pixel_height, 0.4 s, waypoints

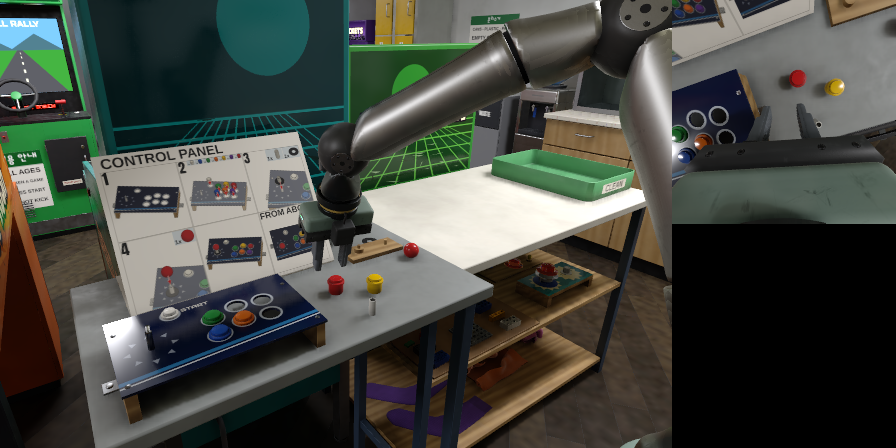R -13 355 694, -11 94 31, 94 0 34, 36. Base. Camera 456, 0 38 92, 100 1 0

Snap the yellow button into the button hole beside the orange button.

R371251089504521502503 B500500500
